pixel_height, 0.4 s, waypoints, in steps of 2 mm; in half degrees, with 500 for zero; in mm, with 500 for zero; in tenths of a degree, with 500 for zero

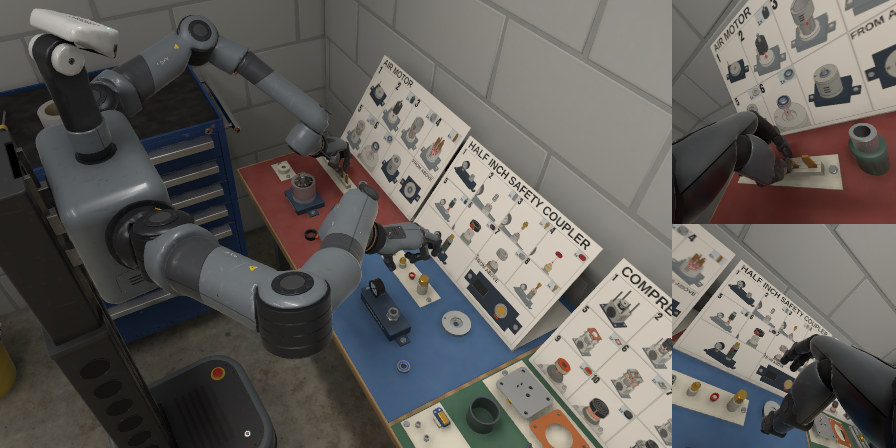R 162 863 751, 32 94 10, 91 -34 24, 78, tips 17 -1 123, 28 94 125, 6 94 125, -13 40 67. L 11 990 1201, 14 99 8, -55 15 -83, 0, tips 18 -43 122, 24 -57 122, 6 -44 75, -13 -40 67. Base. Camera 1861, 0 71 70, 100 0 0

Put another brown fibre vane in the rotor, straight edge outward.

R411256499500500500501t500500500i500500500m500500500r500500500 L339167437500499500500t503490496i499505498m500500500r500500499 B500500500
